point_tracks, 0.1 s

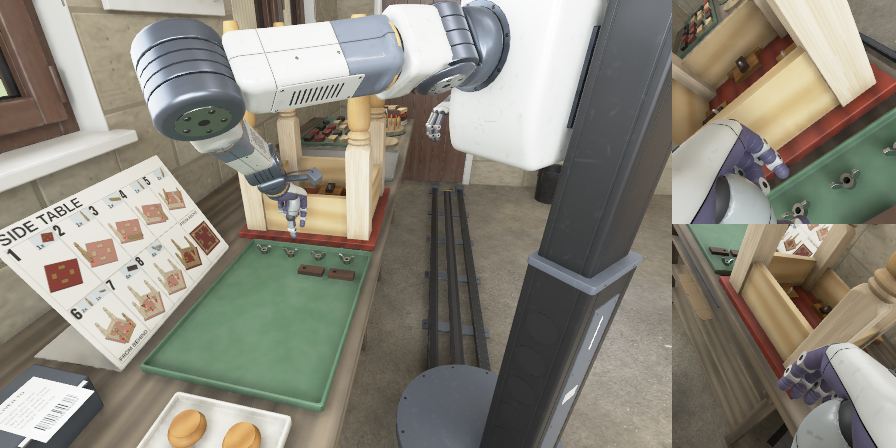R 367 -290 1184, 4 94 34, -93 16 -33, 60, tips 15 9 124, 21 84 125, 4 85 126, -13 85 122, -28 87 109. L -93 8 877, 5 88 47, -26 46 -85, 23, tips 15 -20 125, 15 -73 125, 6 -43 74, -10 -40 66, -22 -40 59. Base. Camera 1284, -3 -88 -47
0: (448.1, 97.2, 1.143)
1: (455.3, 134.6, 1.197)
2: (435.4, 136.5, 1.171)
3: (0.015, 0.009, 0.124)
4: (0.021, 0.084, 0.125)
5: (0.004, 0.085, 0.126)
6: (-0.013, 0.085, 0.122)
7: (-0.028, 0.087, 0.109)
10: (292.1, 180.5, 0.821)
11: (294.2, 230.5, 0.859)
12: (300.3, 222.3, 0.896)
13: (0.015, -0.020, 0.125)
14: (0.015, -0.073, 0.125)
15: (0.006, -0.043, 0.074)
16: (-0.010, -0.040, 0.066)
17: (-0.022, -0.040, 0.059)
base: (0.000, 0.000, 0.000)

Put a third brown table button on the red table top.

0: (448.1, 97.2, 1.143)
1: (455.3, 134.6, 1.197)
2: (435.4, 136.5, 1.170)
5: (0.004, 0.084, 0.126)
6: (-0.013, 0.086, 0.122)
10: (297.9, 200.4, 0.802)
11: (299.1, 250.5, 0.841)
12: (305.1, 241.2, 0.877)
15: (0.006, -0.044, 0.074)
17: (-0.021, -0.040, 0.059)
